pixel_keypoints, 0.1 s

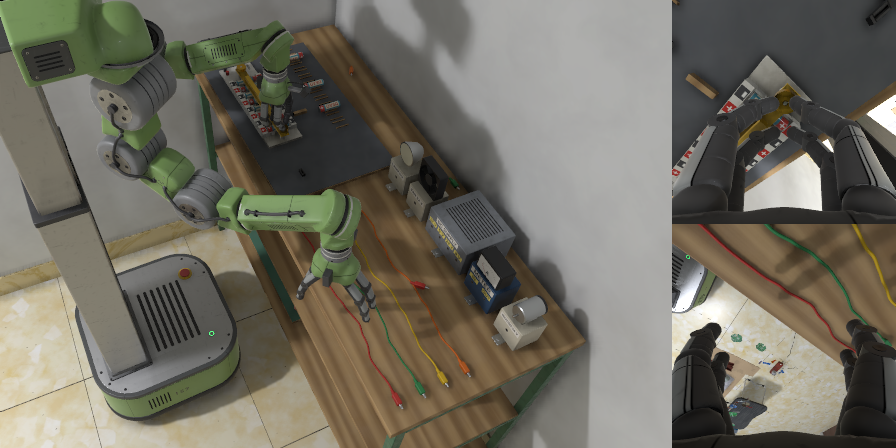R 0 157 1297, 0 69 72, 92 28 -26, 126, tips 18 -74 147, 18 74 147, -18 74 147, -18 -74 147. L -156 -273 1650, -4 62 78, -32 74 -60, 10, tips 20 13 147, 18 -13 147, -18 -12 146, -18 11 147. Base. Camera 1206, 6 -62 -78

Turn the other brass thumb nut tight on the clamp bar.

R499555500468594500532627500 L439299505438355507441348503t497504501i500508497m500497500r500504500 B500500500
